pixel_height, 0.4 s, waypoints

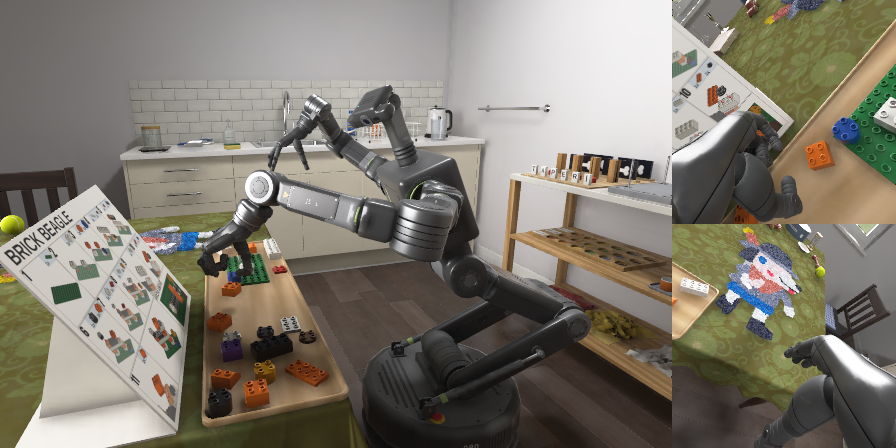R -162 196 1429, 0 100 0, -99 0 -13, 96, tips 15 -12 123, 21 106 124, 4 106 125, -13 107 122, -28 104 102. L -236 347 827, 1 100 0, 100 -1 -2, 21, tips 17 -22 107, 17 -72 108, 7 -44 71, -10 -41 61, -22 -40 56. Base. Camera 403, 0 27 96, 100 2 0

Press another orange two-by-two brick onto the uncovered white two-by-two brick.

R288167206500500500500 L218303045501539501500t500500500i500500500m500500504r500501505l500501504 B500500500
